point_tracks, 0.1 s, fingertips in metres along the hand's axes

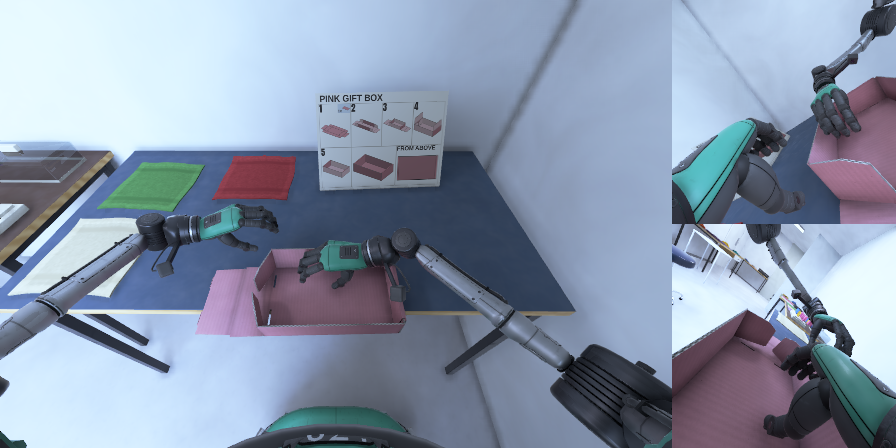R -37 134 596, -44 59 67, -90 -31 -31, 66, tips 15 7 124, 21 87 125, 4 87 125, -13 88 121, -28 90 109. L -178 34 617, 64 36 68, -71 60 36, 66, tips 15 -6 125, 21 -87 125, 4 -87 125, -13 -87 122, -27 -90 109. Base. Head 0 44. Camera 576, 0 -67 -74
0: (342.4, 254.0, 0.515)
1: (335.4, 284.3, 0.609)
2: (302.0, 275.5, 0.583)
3 thumb: (0.015, 0.007, 0.124)
4 index: (0.021, 0.087, 0.125)
5 middle: (0.004, 0.087, 0.125)
6 ring: (-0.013, 0.088, 0.121)
7 little: (-0.028, 0.090, 0.109)
10: (214.5, 218.9, 0.536)
11: (251.6, 247.0, 0.632)
12: (273.0, 226.4, 0.601)
13 thumb: (0.015, -0.006, 0.125)
14 index: (0.021, -0.087, 0.125)
15 middle: (0.004, -0.087, 0.125)
16 ring: (-0.013, -0.087, 0.122)
17 little: (-0.027, -0.090, 0.109)
base: (0.000, 0.000, 0.000)
head: (0.000, 0.769)

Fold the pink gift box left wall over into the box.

0: (342.9, 255.7, 0.518)
1: (335.9, 285.5, 0.613)
2: (302.7, 276.8, 0.586)
4 index: (0.021, 0.088, 0.125)
5 middle: (0.004, 0.088, 0.125)
7 little: (-0.028, 0.089, 0.110)
10: (198.4, 229.2, 0.523)
11: (239.3, 256.2, 0.620)
12: (260.3, 235.6, 0.587)
14 index: (0.021, -0.088, 0.125)
16 ring: (-0.013, -0.088, 0.122)
head: (0.003, 0.767)
